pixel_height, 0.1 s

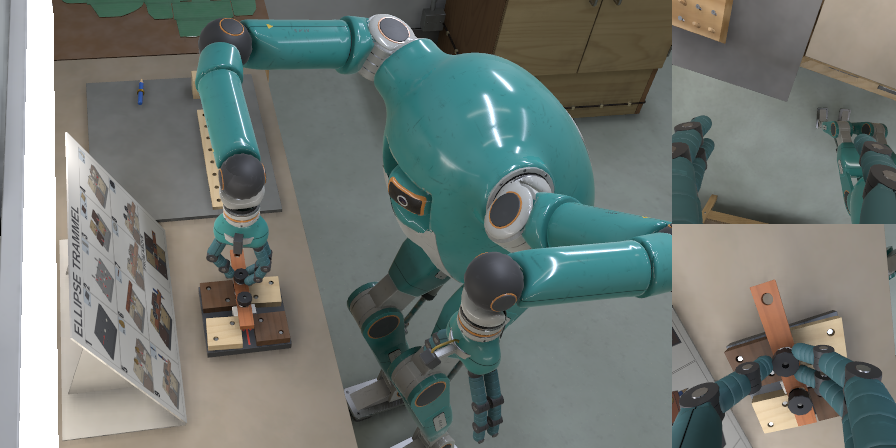R -49 1269 1054, 0 100 1, 100 0 -6, 17, tips 0 -18 145, 12 15 146, -12 17 146. L 274 1101 729, 0 100 0, -46 0 89, 126, tips 0 75 145, 12 -74 147, -12 -74 147. Base. Camera 1339, 7 73 68, 100 -9 0

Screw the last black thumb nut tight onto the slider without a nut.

R239271071501554501485t500508497i500494498m500493498 L457387238 B500500500
